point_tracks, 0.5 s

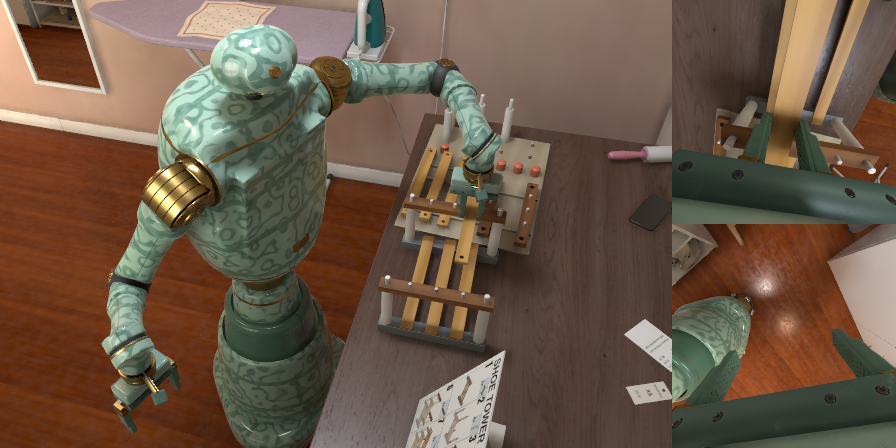R -375 373 1336, 3 72 70, -60 57 -56, 110. L 329 -26 1576, 3 71 70, -96 -18 22, 29. Base. Camera 1305, -3 -72 -70
0: (139.0, 371.1, 1.252)
1: (176.2, 381.2, 1.372)
2: (128.6, 427.2, 1.299)
10: (476.0, 174.7, 1.492)
11: (460.0, 210.8, 1.582)
12: (480.2, 214.3, 1.571)
base: (0.000, 0.000, 0.000)

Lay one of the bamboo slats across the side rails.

0: (138.8, 371.2, 1.252)
1: (176.1, 381.2, 1.373)
2: (128.5, 427.2, 1.299)
10: (477.9, 202.2, 1.441)
11: (463.7, 238.6, 1.528)
12: (480.3, 241.4, 1.520)
